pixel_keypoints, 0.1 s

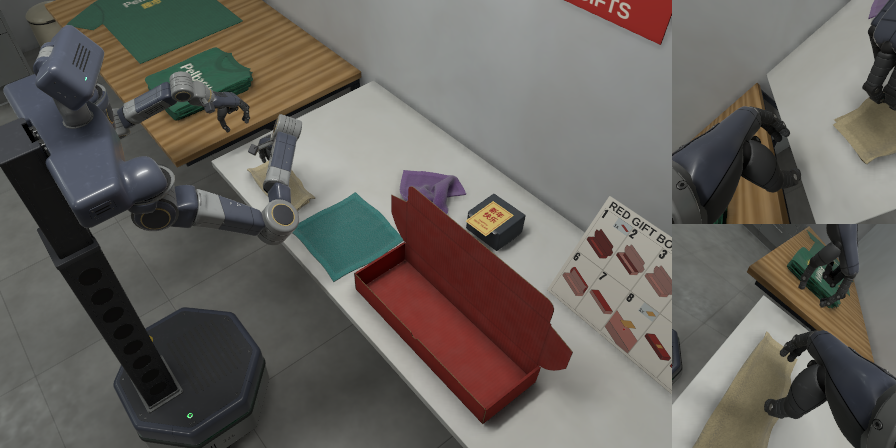R -194 -182 1906, 7 66 74, -57 -58 58, 68, tips 15 5 124, 24 88 125, 6 88 125, -10 41 66, -22 39 60. L -323 -325 1994, 15 63 76, -80 53 -28, 50, tips 15 -14 124, 24 -80 126, 7 -80 125, -10 -41 66, -22 -39 60. Base. Camera 1382, -7 -67 -74

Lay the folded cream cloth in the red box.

R436381523449436520433412523t500499500i501500500m500500500r500500500l500500499 L389305500t500500500i500500500m500501500r500500499l500500500 B500500500
